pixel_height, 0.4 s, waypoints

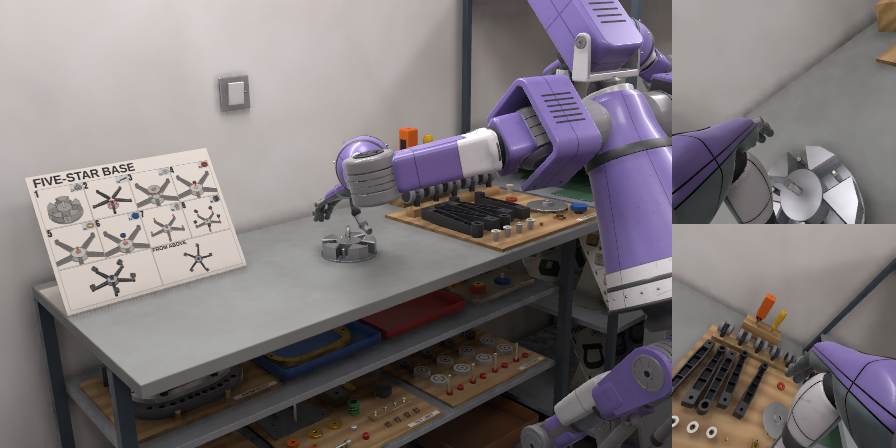R 524 261 1772, 0 100 0, -42 0 91, 96, tips 15 -12 123, 21 106 124, 4 106 125, -13 107 122. L 4 519 1666, 1 100 0, 62 0 -78, 96, tips 15 37 106, 21 -129 107, 4 -130 108, -13 -131 104. Base. Camera 582, -1 29 96, 100 4 0

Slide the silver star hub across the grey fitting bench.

R554106322 L346242027500500500500t500500501m500500499r500500500
